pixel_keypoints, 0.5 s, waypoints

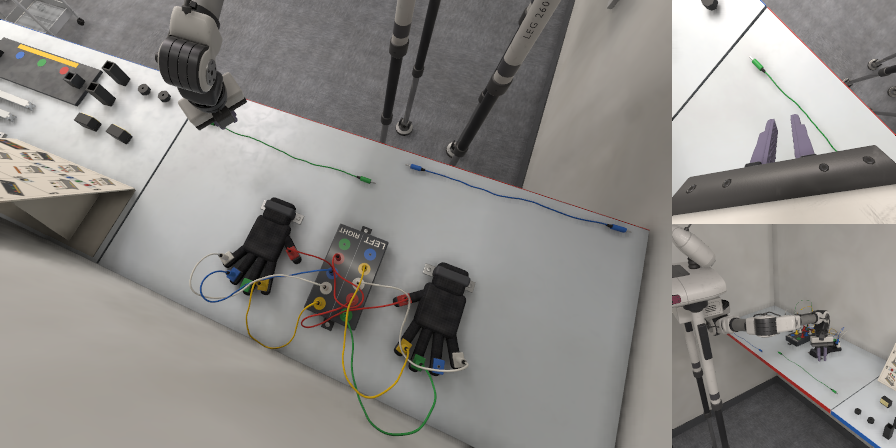R -244 -232 676, -10 2 99, 83 -55 10, 20. Base. Camera 1534, -7 -29 -95

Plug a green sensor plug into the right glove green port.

R371298568368333545380315549
